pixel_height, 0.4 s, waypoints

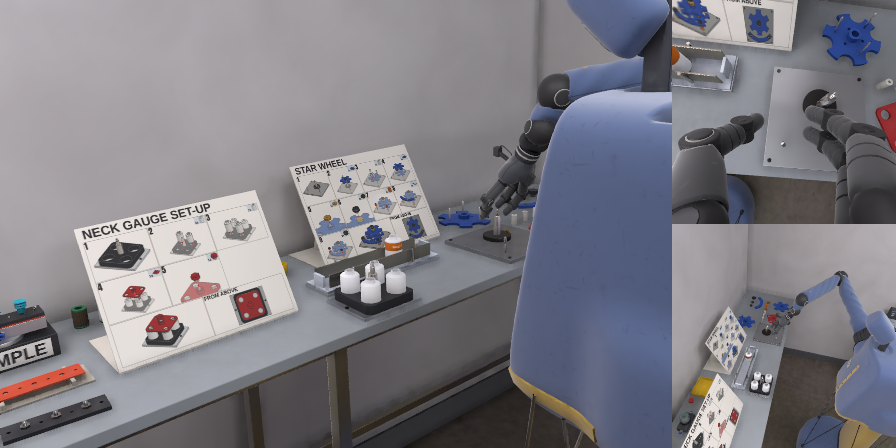R 401 498 1707, -31 85 42, 78 -2 63, 53, tips 0 -38 177, 15 37 178, -15 37 178. Base. Camera 629, -2 29 96, 100 6 0

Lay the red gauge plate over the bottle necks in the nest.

R526194132493527500501t500500500i500501500m500501500 B500500500
